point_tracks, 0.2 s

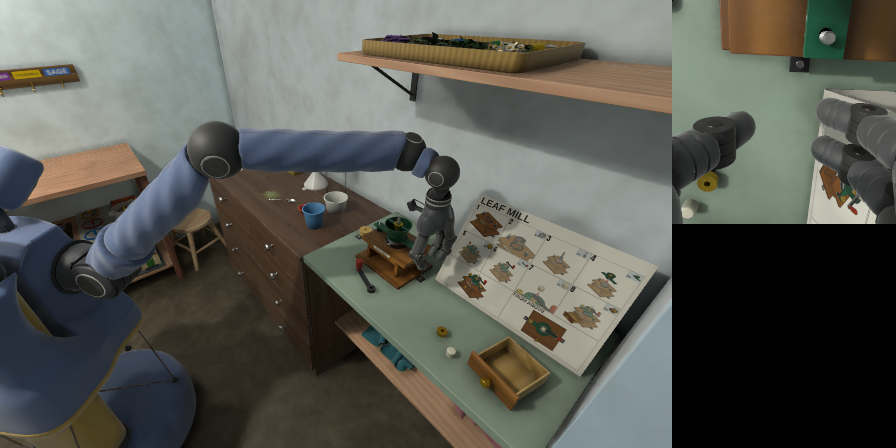R 259 95 888, 7 80 59, 79 -40 46, 42, tips 0 -32 176, 15 32 178, -15 32 178. Base. Camera 699, -2 -83 -56
0: (433.8, 222.4, 0.817)
1: (421.2, 262.5, 0.874)
2: (436.0, 252.3, 0.902)
3: (0.000, -0.032, 0.176)
4: (0.015, 0.032, 0.178)
5: (-0.015, 0.032, 0.178)
base: (0.000, 0.000, 0.000)

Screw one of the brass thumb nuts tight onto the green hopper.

0: (440.0, 239.8, 0.785)
1: (428.0, 279.6, 0.843)
2: (440.9, 270.1, 0.868)
3: (0.000, -0.029, 0.176)
4: (0.015, 0.027, 0.178)
5: (-0.015, 0.028, 0.178)
